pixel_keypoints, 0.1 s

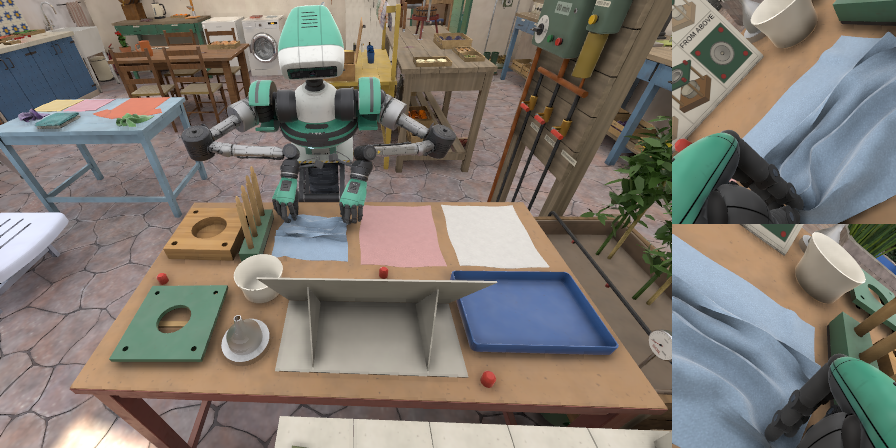R -150 -24 1109, 6 78 62, -24 61 -75, 20, tips 15 18 125, 21 47 124, 4 59 126, -13 47 122, -28 48 109. L 38 -17 1062, 0 77 64, 37 -59 72, 0, tips 14 -42 124, 22 -51 126, 5 -50 125, -13 -47 122, -27 -49 109. Base. Camera 696, -3 -77 -63

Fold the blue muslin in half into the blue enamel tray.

R451446502457486497456493508t500515499i500498500m500498500r500502500l500501500 L511446500511487503508494497t509451465i495531482m500514491r500500500l500499500 B500500500
